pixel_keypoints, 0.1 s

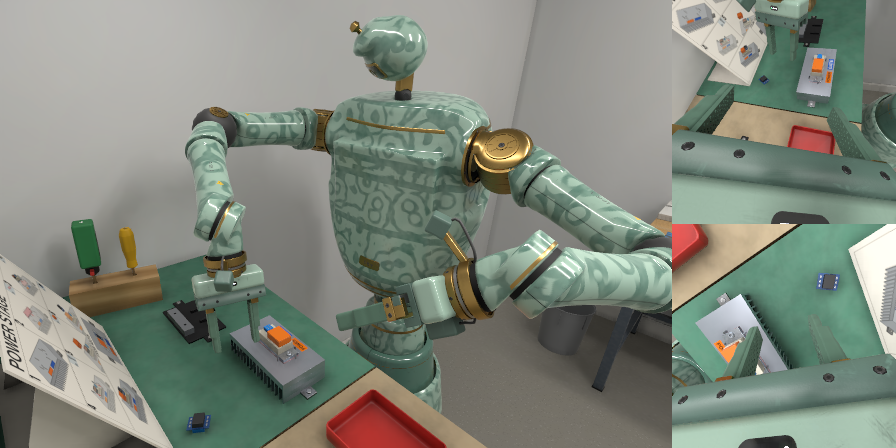R -173 199 672, 8 98 18, -89 15 -42, 55. L 49 121 521, -77 33 55, 59 5 80, 110. Base. Camera 572, 4 -93 -38

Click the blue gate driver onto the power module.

R371596471401694453355708464 L618602500 B500500500
